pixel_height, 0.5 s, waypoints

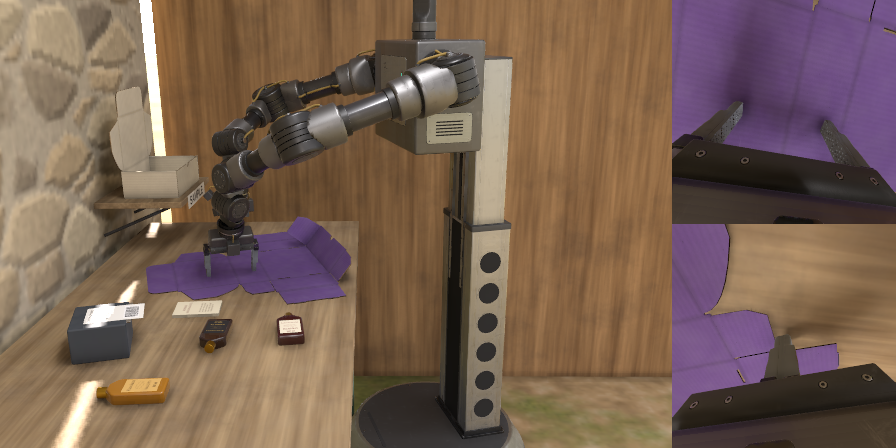R -303 590 1900, 1 100 -1, -30 1 95, 0. L -292 600 1648, -10 94 33, 95 0 30, 110. Base. Camera 617, -1 28 96, 100 2 0

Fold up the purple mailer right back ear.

R236238023502500501501 L230271009499500500501 B500500500
